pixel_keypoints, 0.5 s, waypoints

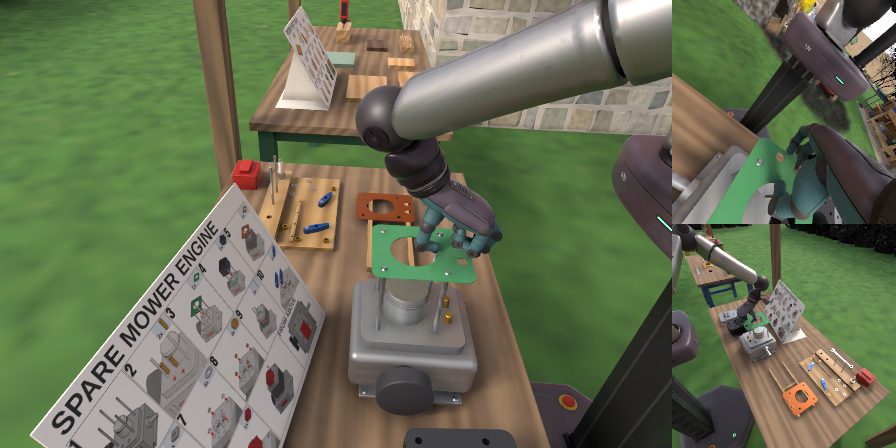R 170 45 645, -3 82 57, 100 5 -3, 25, tips 16 20 107, 16 74 108, 6 44 65, -10 42 58, -22 41 53. Base. Camera 628, 3 -81 -59

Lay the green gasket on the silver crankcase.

R626471536601571532620573532t501504499i501496499m500500501r500500500l500500500 B500500500
